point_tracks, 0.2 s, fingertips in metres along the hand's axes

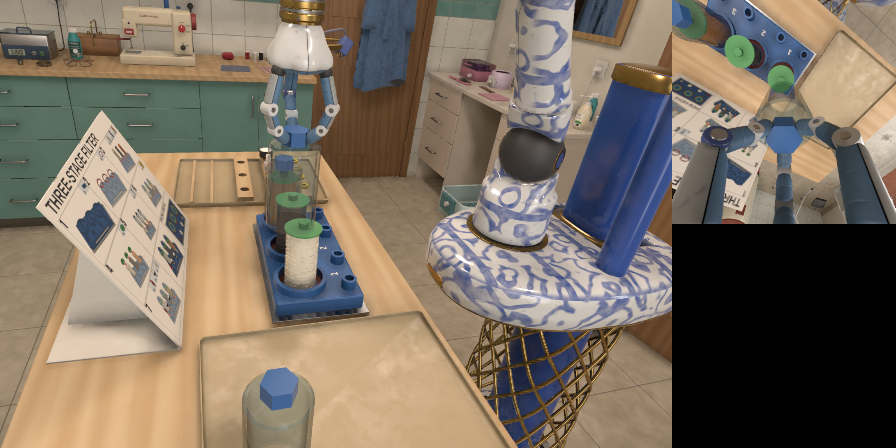R -59 -137 669, -10 87 49, 30 49 -82, 30, tips 0 -23 145, 20 12 146, -20 12 146. Base. Camera 552, 9 -87 -49
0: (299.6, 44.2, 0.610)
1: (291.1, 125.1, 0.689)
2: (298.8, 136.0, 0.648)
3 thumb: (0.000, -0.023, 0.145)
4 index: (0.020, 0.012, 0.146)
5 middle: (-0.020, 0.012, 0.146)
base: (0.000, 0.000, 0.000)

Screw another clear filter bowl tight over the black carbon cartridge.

0: (299.3, 35.5, 0.650)
1: (288.6, 114.3, 0.720)
2: (301.9, 120.5, 0.699)
3 thumb: (0.000, 0.002, 0.132)
4 index: (-0.011, -0.006, 0.124)
5 middle: (0.011, -0.006, 0.124)
